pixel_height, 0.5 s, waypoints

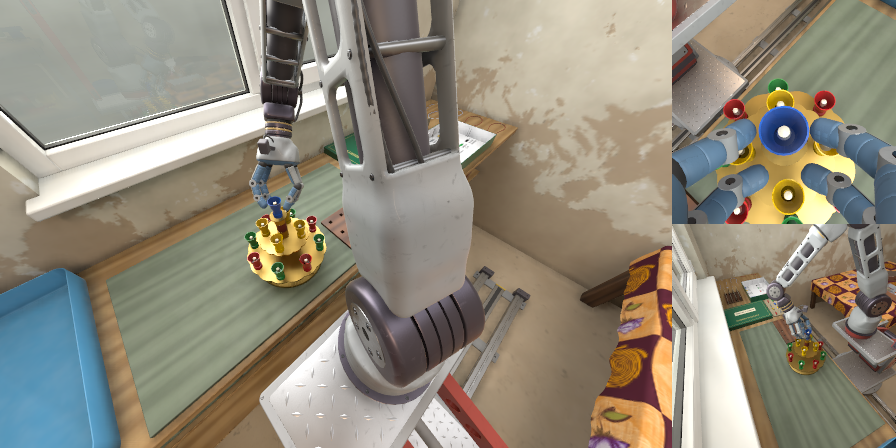R -141 379 397, -7 81 -58, -99 -1 12, 37, tips 19 -27 146, 18 27 146, -18 20 145, -18 -20 145. Base. Head -43 49. Camera 617, 0 76 65, 100 0 0

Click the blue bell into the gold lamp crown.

R277184272500500500498t499502500i500499501m500505501r500494502 B500500500
